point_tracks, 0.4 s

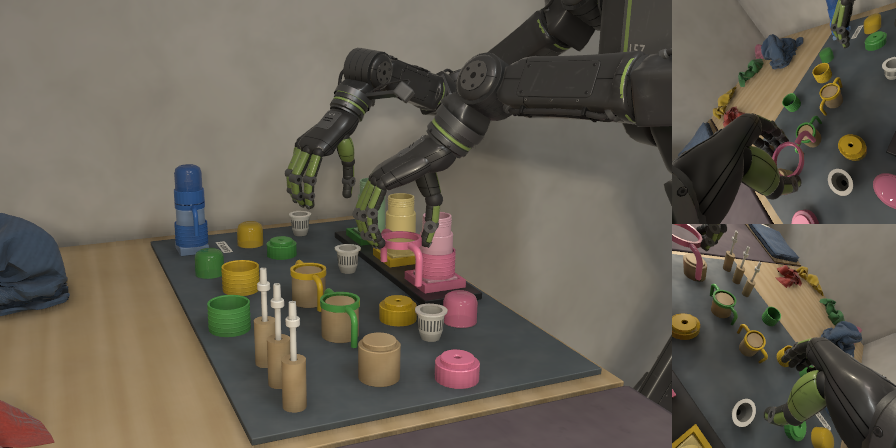R -14 -47 1298, 0 96 29, -73 20 -65, 72, tips 15 3 124, 21 90 126, 4 90 126, -12 91 122, -27 89 109. L 83 15 1027, 0 96 29, 99 4 -15, 48, tips 15 -14 125, 21 -77 126, 4 -76 126, -12 -70 122, -28 -73 109. Base. Camera 470, -1 -96 -28
0: (326.6, 121.4, 1.262)
1: (347.0, 189.3, 1.327)
2: (305.5, 199.1, 1.268)
3: (0.015, 0.003, 0.124)
4: (0.021, 0.090, 0.126)
5: (0.004, 0.090, 0.126)
6: (-0.012, 0.091, 0.122)
7: (-0.027, 0.089, 0.109)
10: (401.3, 143.2, 0.992)
11: (425.4, 235.7, 1.022)
12: (373.0, 233.2, 1.032)
13: (0.015, -0.014, 0.125)
14: (0.021, -0.077, 0.126)
15: (0.004, -0.076, 0.126)
16: (-0.012, -0.070, 0.122)
17: (-0.028, -0.073, 0.109)
base: (0.000, 0.000, 0.000)

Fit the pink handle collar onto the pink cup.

0: (270.4, 146.6, 1.237)
1: (294.2, 214.9, 1.301)
2: (248.5, 225.6, 1.243)
5: (0.004, 0.091, 0.126)
7: (-0.027, 0.092, 0.108)
10: (418.9, 109.7, 1.074)
11: (435.7, 195.9, 1.105)
12: (397.7, 194.5, 1.113)
13: (0.016, -0.031, 0.122)
14: (0.020, -0.066, 0.124)
15: (0.004, -0.069, 0.124)
